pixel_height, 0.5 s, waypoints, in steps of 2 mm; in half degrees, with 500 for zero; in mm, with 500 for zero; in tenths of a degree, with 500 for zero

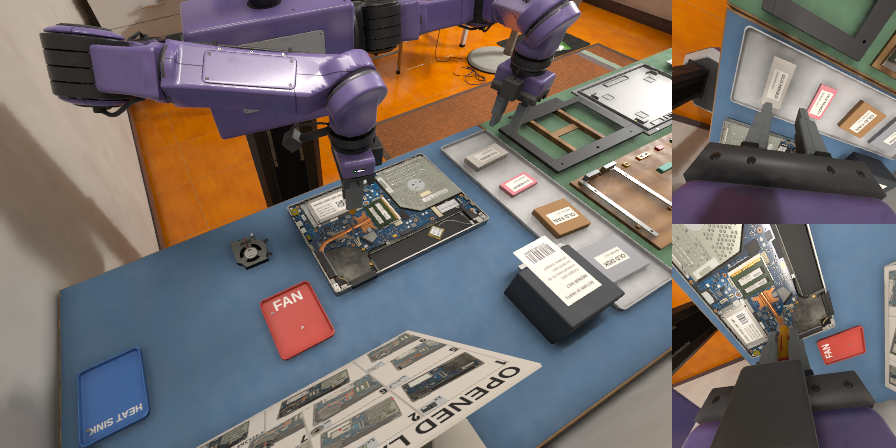R 9 453 419, 0 100 0, 21 0 -98, 16. L 345 468 635, 0 100 0, 64 0 -77, 34. Base. Camera 1390, -3 78 62, 100 4 0

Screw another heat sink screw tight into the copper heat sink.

R352197469500338500484 L504123461 B500500500
